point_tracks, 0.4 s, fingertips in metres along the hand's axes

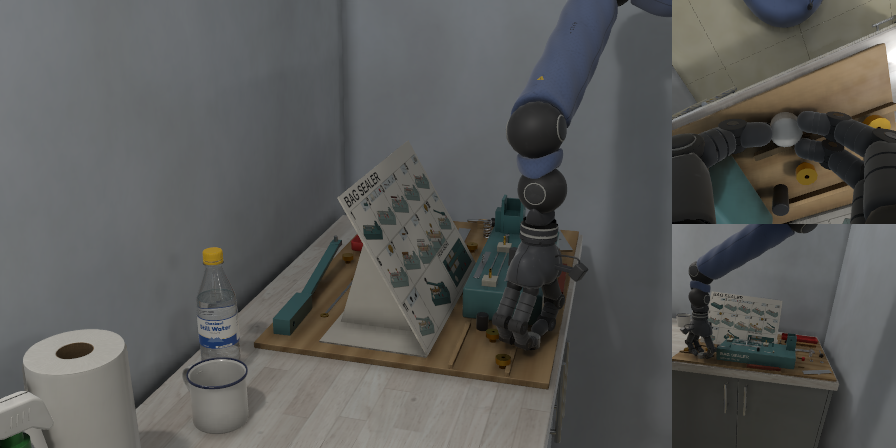R 328 195 1381, 0 95 30, -71 21 -67, 23, tips 0 -23 157, 15 22 159, -15 22 160. Base. Camera 657, -3 -95 -32
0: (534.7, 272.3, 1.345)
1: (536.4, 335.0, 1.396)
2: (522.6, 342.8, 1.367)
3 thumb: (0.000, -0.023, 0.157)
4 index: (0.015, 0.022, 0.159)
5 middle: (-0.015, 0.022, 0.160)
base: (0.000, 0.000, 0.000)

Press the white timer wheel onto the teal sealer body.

0: (535.9, 249.3, 1.341)
1: (535.2, 314.3, 1.386)
2: (526.3, 319.1, 1.368)
3 thumb: (0.000, -0.017, 0.155)
4 index: (0.015, 0.015, 0.157)
5 middle: (-0.015, 0.014, 0.157)
